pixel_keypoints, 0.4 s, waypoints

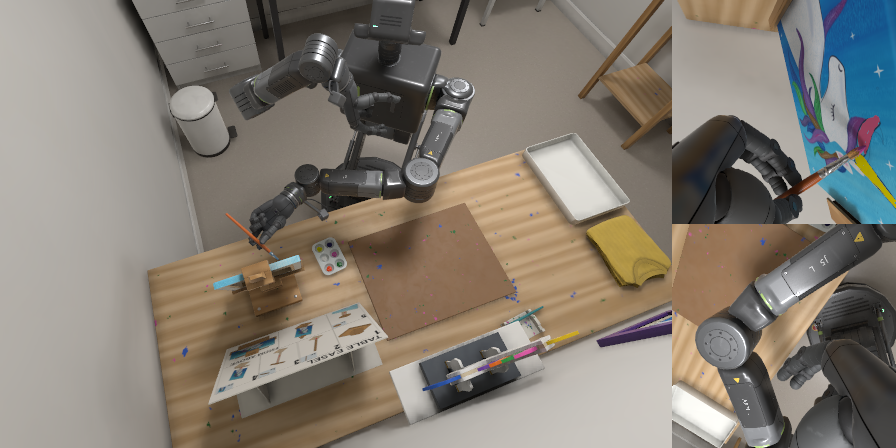R 123 -262 882, 95 1 32, -27 57 77, 72, tips 15 3 124, 24 90 126, 6 90 125, -10 41 66, -21 40 59. L -189 45 918, -21 57 -79, 76 -41 -50, 4, tips 15 -36 124, 24 -55 125, 6 -55 125, -10 -43 56, -22 -42 51. Base. Camera 1145, -1 -43 -90

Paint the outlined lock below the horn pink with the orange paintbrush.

R503328500558310497542360503t500499500i500500500m500500500l500500500 L438484495423521496419525492t500491498i500503499m500504498r500500500l500500500 B500500500
